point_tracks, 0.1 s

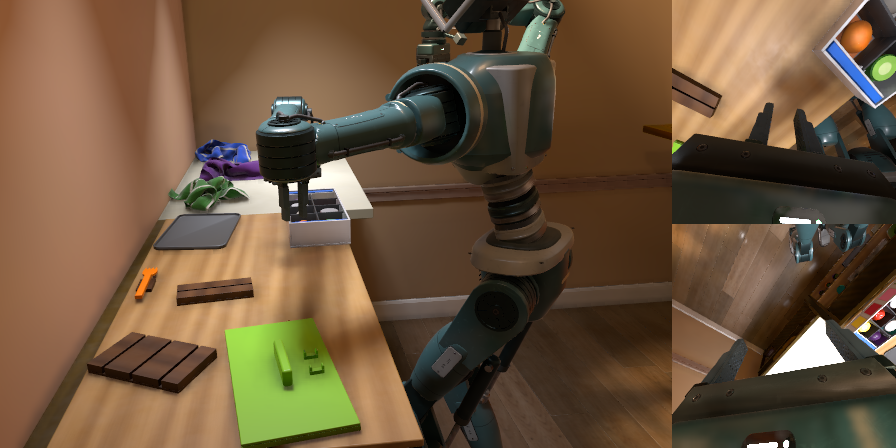R 263 -364 1597, 2 95 32, -57 27 -78, 110. L -87 -23 1225, 2 95 32, 83 -19 52, 30. Base. Camera 1332, -2 -95 -32
0: (433.2, 42.8, 1.559)
1: (442.0, 86.7, 1.647)
2: (421.0, 91.4, 1.546)
10: (290.9, 155.5, 1.187)
11: (303.6, 209.9, 1.238)
12: (282.9, 214.3, 1.212)
base: (0.000, 0.000, 0.000)

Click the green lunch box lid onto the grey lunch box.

0: (433.2, 42.9, 1.559)
1: (442.0, 86.8, 1.647)
2: (421.0, 91.5, 1.546)
10: (289.9, 161.3, 1.136)
11: (303.5, 218.0, 1.186)
12: (281.4, 222.5, 1.162)
